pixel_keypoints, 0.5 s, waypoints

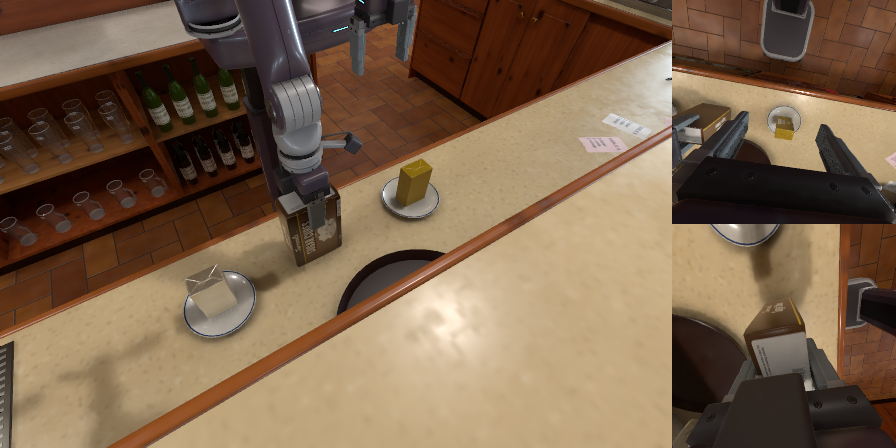R -52 -26 621, 3 62 79, -50 -67 54, 59. L 86 -321 637, 2 61 79, 86 -41 29, 94. Camera 606, -2 -61 -79

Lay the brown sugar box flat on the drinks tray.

R459383451483482444465452448 L549148500566242500518265500
